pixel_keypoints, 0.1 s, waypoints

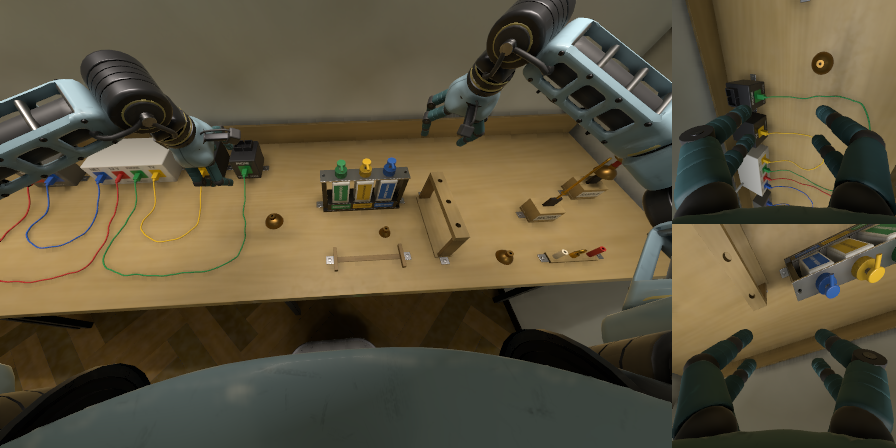R 244 -212 499, 2 16 99, -95 -30 6, 64, tips 19 -40 131, 19 40 131, -19 40 131, -19 -41 131. L -255 -132 493, -2 12 99, 5 99 -11, 66, tips 19 41 131, 19 -42 131, -19 -42 131, -19 41 131. Base. Camera 599, 0 -53 -85

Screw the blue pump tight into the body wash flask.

R654297484635364489600347489t500499500i500500500m500500500r500500500 L348367501384435501384383500t500501500m500500500r500501500 B499501500
